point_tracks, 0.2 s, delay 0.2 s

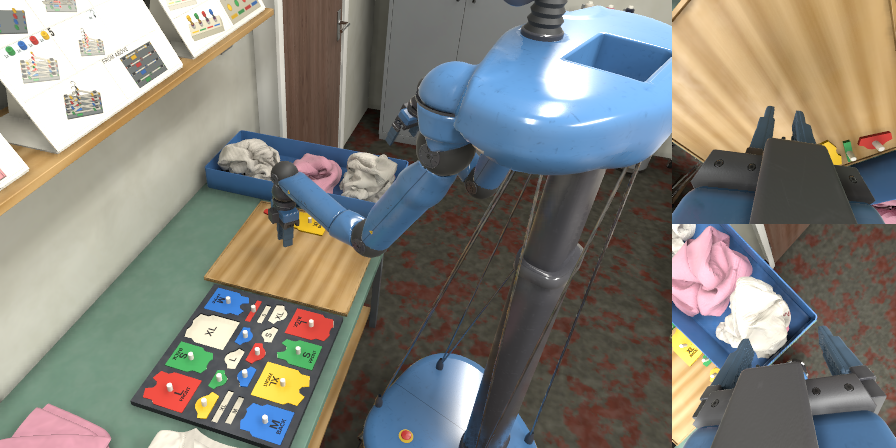R 217 -291 1807, -28 50 82, 80 -36 49, 94. L -151 44 1625, -5 80 60, -48 -54 69, 28. Base. Camera 1105, 2 -79 -62
0: (415.0, 110.5, 1.709)
1: (387.6, 139.6, 1.779)
2: (413.1, 130.1, 1.835)
10: (283.8, 204.6, 1.553)
11: (280.7, 233.2, 1.641)
12: (287.5, 242.3, 1.608)
base: (0.000, 0.000, 0.000)

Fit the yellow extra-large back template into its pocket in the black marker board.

10: (301.9, 185.0, 1.636)
11: (299.3, 212.6, 1.727)
12: (304.8, 221.3, 1.692)
